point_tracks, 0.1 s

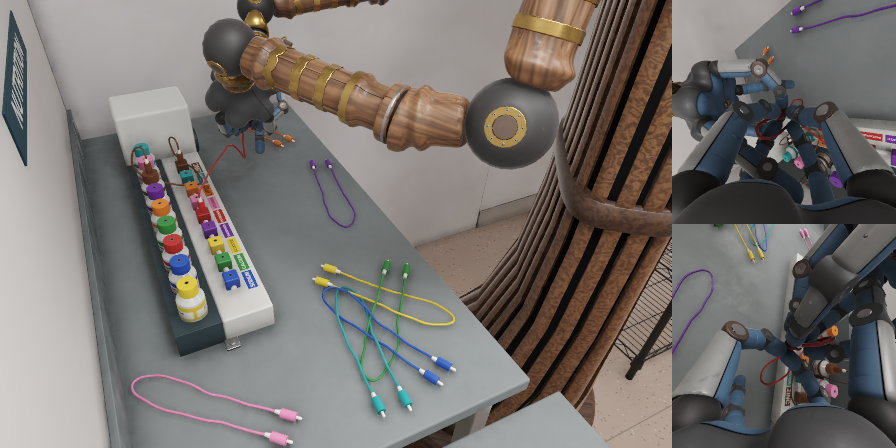R -176 -198 1074, 0 98 -19, -100 0 0, 0, tips 0 -9 158, 125 0 173, 0 6 157, -114 0 177. L -175 -214 1037, -7 16 98, 76 65 -5, 17, tips 0 17 179, 20 0 179, 0 -19 179, -19 0 180. Base. Camera 1562, 1 -78 -63
0: (252.6, 74.7, 1.097)
1: (255.7, 128.0, 1.074)
2: (246.1, 128.0, 1.074)
3: (0.000, -0.009, 0.158)
4: (0.125, 0.000, 0.173)
5: (0.000, 0.006, 0.157)
6: (-0.114, 0.000, 0.177)
10: (241.8, 92.3, 0.919)
11: (255.2, 122.8, 1.036)
12: (241.4, 111.0, 1.038)
13: (0.000, 0.017, 0.179)
14: (0.020, 0.000, 0.179)
15: (0.000, -0.019, 0.179)
16: (-0.019, 0.000, 0.180)
base: (0.000, 0.000, 0.000)

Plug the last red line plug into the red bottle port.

3: (0.000, -0.006, 0.157)
4: (0.129, 0.000, 0.171)
5: (0.000, 0.001, 0.153)
6: (-0.115, 0.000, 0.177)
10: (242.1, 93.0, 0.921)
11: (253.5, 121.8, 1.038)
12: (243.4, 113.2, 1.040)
13: (0.000, 0.011, 0.179)
14: (0.021, 0.000, 0.179)
15: (0.000, -0.014, 0.179)
16: (-0.013, 0.000, 0.180)
